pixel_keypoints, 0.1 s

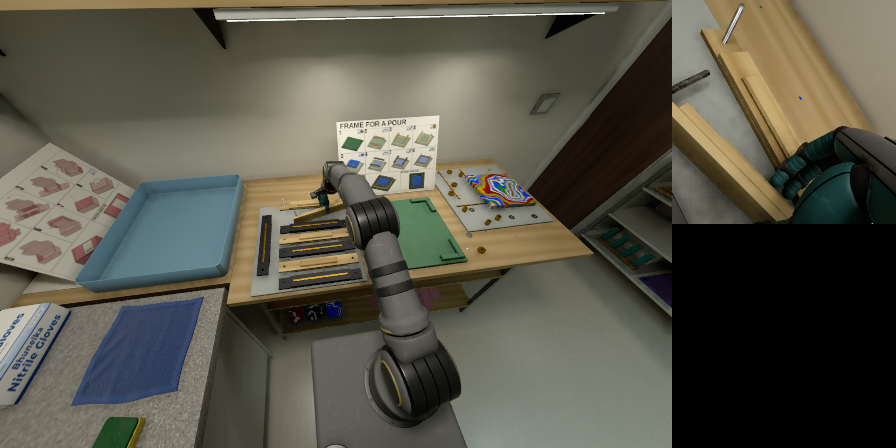R -42 -63 875, 9 79 61, -40 -53 75, 30, tips 12 18 105, 18 61 105, 3 61 105. Base. Head -9 49. Camera 654, 0 -66 -75

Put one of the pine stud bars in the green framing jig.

R485433500490478505486471495t500502500i500499500m500499500 B500500500 E500499
